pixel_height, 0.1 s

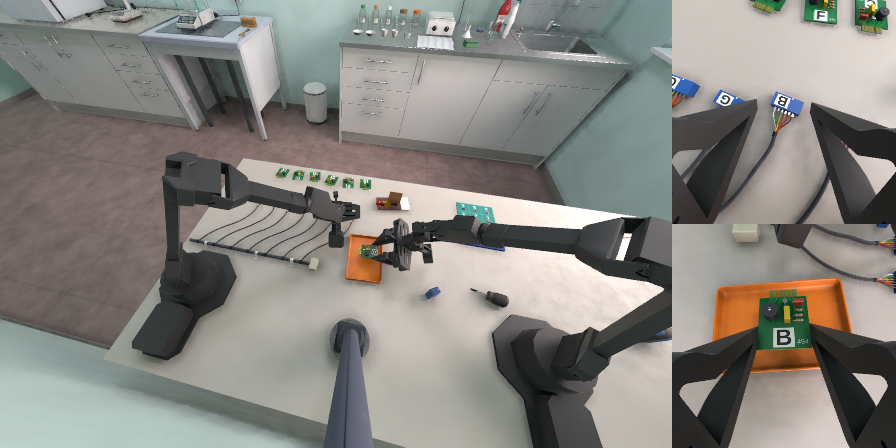R 121 610 325, -66 75 11, 15 -1 99, 44. L 3 628 504, 1 76 65, 100 -1 -1, 48. Camera 658, 0 82 57, 100 0 0

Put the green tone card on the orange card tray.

R373252037500500500490 L336205061504500499515
